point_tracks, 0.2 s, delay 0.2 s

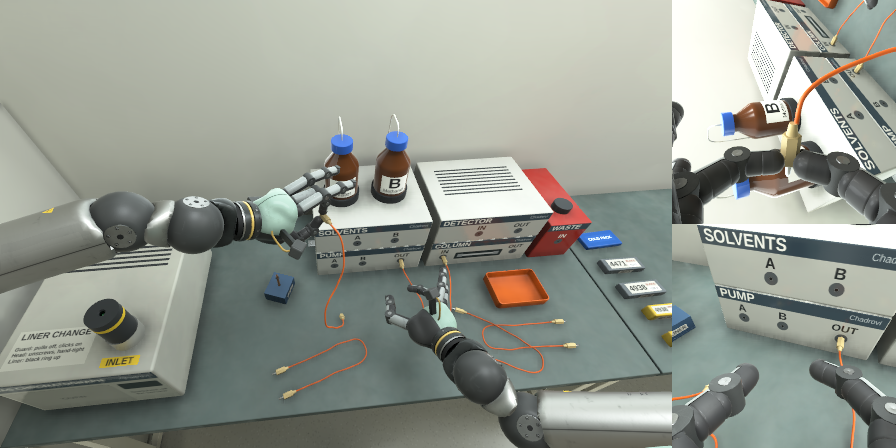R 146 157 701, -34 -35 88, 91 -36 20, 37, tips 0 -28 145, 23 103 129, 0 26 146, -23 103 129. L -21 -19 587, 73 -9 67, -36 79 50, 5, tips 0 15 129, 23 -78 145, 0 -7 130, -23 -78 145. Base. Camera 798, 0 -66 -75
0: (434.5, 329.4, 0.596)
1: (390.1, 299.8, 0.695)
2: (412.3, 289.2, 0.706)
3: (0.000, -0.028, 0.145)
4: (0.023, 0.103, 0.129)
5: (0.000, 0.026, 0.146)
6: (-0.023, 0.103, 0.129)
10: (266.5, 217.9, 0.506)
11: (321.4, 218.2, 0.593)
12: (326.1, 207.3, 0.580)
13: (0.000, 0.015, 0.129)
14: (0.023, -0.078, 0.145)
15: (0.000, -0.007, 0.130)
16: (-0.023, -0.078, 0.145)
base: (0.000, 0.000, 0.000)

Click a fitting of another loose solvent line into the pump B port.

0: (400.8, 337.8, 0.563)
1: (349.2, 311.2, 0.647)
2: (371.1, 299.9, 0.672)
5: (0.000, 0.026, 0.147)
10: (268.4, 272.9, 0.574)
11: (320.1, 260.5, 0.653)
12: (322.6, 253.5, 0.642)
13: (0.000, 0.011, 0.126)
15: (0.000, 0.001, 0.124)
16: (-0.023, -0.079, 0.145)
